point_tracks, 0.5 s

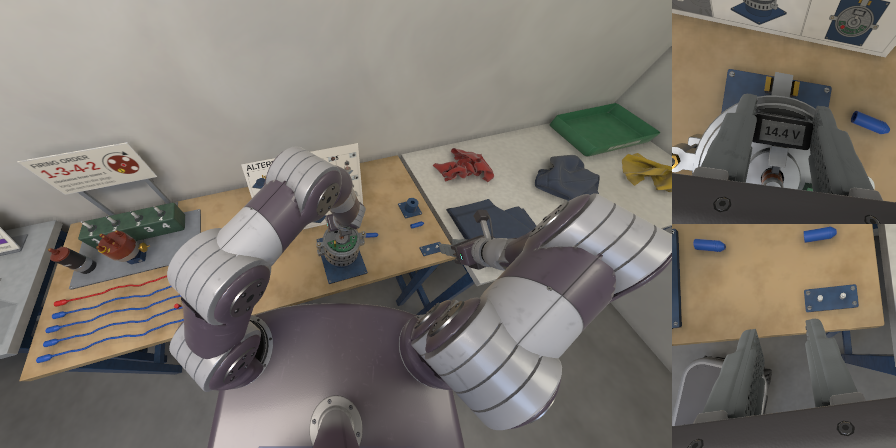R 336 66 730, -19 -1 98, 94 -29 18, 33. L 8 1 841, -13 11 99, 96 -23 15, 41. Base. Head 0 58. Camera 879, 0 -53 -85
0: (480.5, 250.1, 0.612)
1: (441.4, 248.4, 0.725)
2: (456.9, 242.7, 0.735)
10: (342.9, 218.7, 0.723)
11: (345.8, 221.3, 0.846)
12: (328.6, 225.3, 0.837)
base: (0.000, 0.000, 0.000)
head: (-0.001, 1.011)

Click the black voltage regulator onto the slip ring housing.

0: (480.6, 250.5, 0.611)
1: (441.4, 248.7, 0.724)
2: (457.0, 243.1, 0.734)
10: (342.7, 221.6, 0.734)
11: (344.3, 224.1, 0.856)
12: (330.1, 227.5, 0.848)
